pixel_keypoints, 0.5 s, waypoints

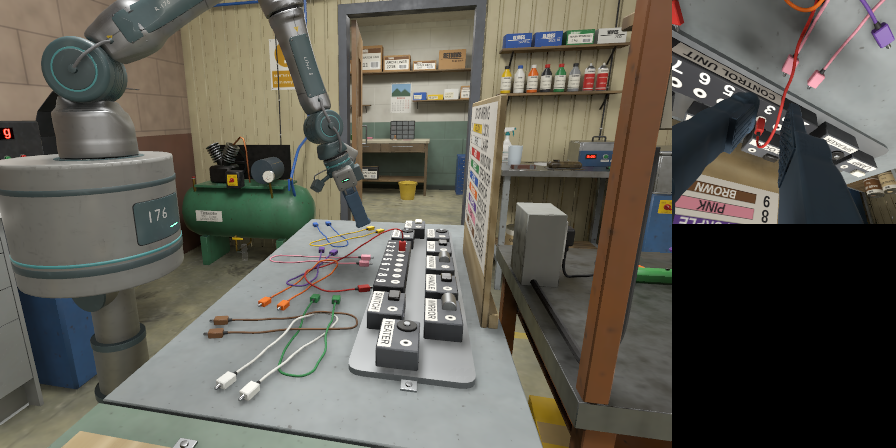R 65 -12 1023, 38 87 32, -9 -31 95, 25. Base. Camera 1237, -2 -97 -25

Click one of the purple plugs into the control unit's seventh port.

R504429521506500527512491522 B500500500
